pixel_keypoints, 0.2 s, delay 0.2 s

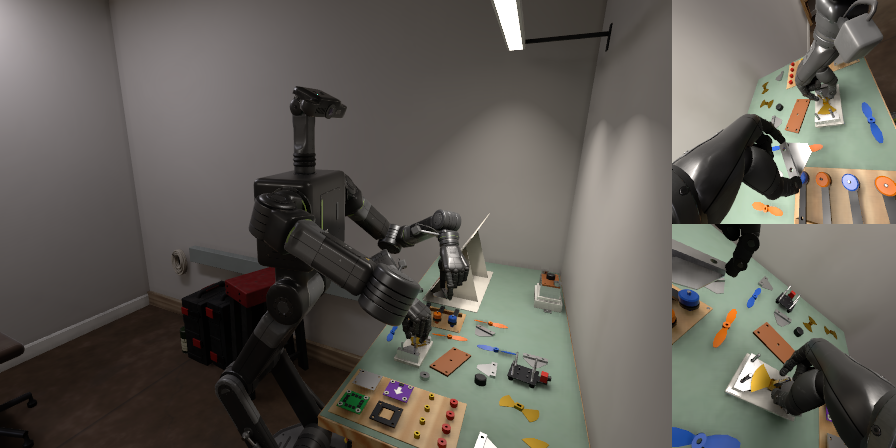R 221 314 1008, 0 97 26, 82 14 -55, 11, tips 15 28 124, 15 65 126, 6 44 73, -10 39 64, -22 40 58. L 340 205 1111, -1 97 25, 0 -25 97, 38, tips 16 -11 124, 15 -82 126, 6 -45 66, -10 -41 59, -22 -41 54. Base. Camera 1463, 0 -97 -25

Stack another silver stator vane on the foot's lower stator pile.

R584585475574643477588650474t500500500i500500500m500500500r500501501l501500501 L611541497606592491610601504t500495500i500505500m500500500r500500500l500500500 B500500500
